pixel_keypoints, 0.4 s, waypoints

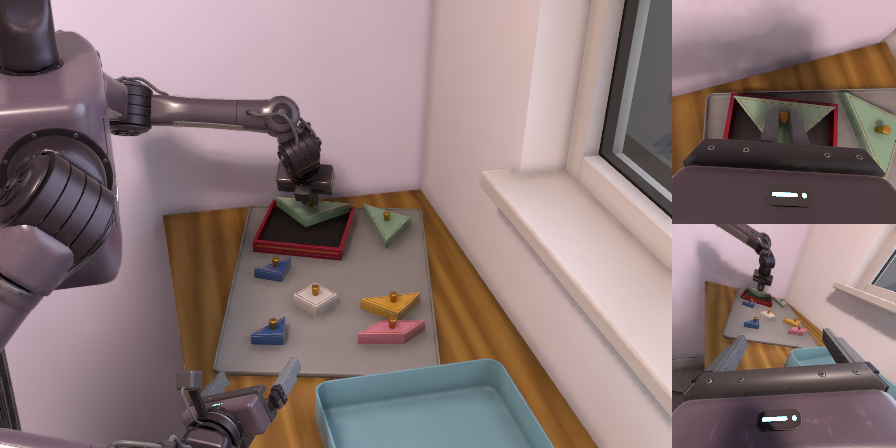R -111 210 1259, 30 -40 86, 87 -25 -42, 110. L -54 -54 1913, 8 40 91, 99 8 -12, 14. Base. Camera 959, 1 -87 -49

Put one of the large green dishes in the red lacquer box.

R385800500382735500460711500 L468427503478465503470465502 B500500500
